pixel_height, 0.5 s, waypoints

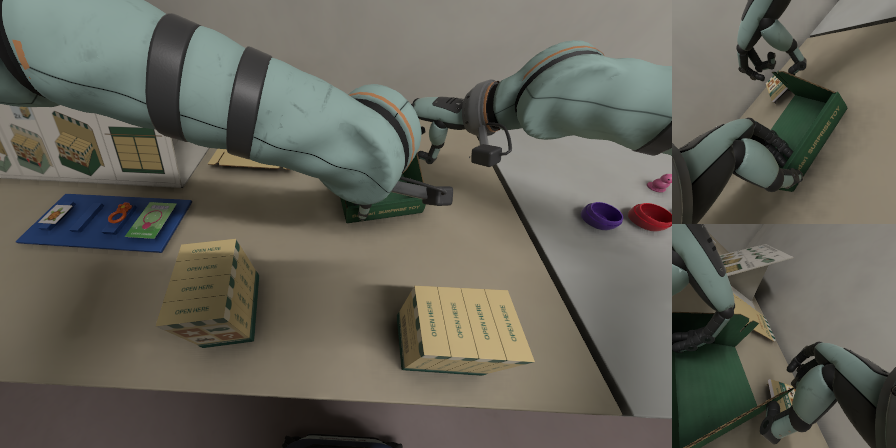R 117 257 363, -24 94 24, -65 -34 68, 29, tips 13 10 91, 13 68 91, 6 37 63. L 37 297 262, 0 100 -1, -6 -1 -100, 15, tips 12 -24 105, 17 -53 105, 3 -49 105. Base. Head 3 29. Camera 326, -2 80 61, 100 2 0

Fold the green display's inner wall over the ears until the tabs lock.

R405145069500500500501t500500500i500500500m500500500 L363209021502485500485t501486496i500509498m500503499 B500500500
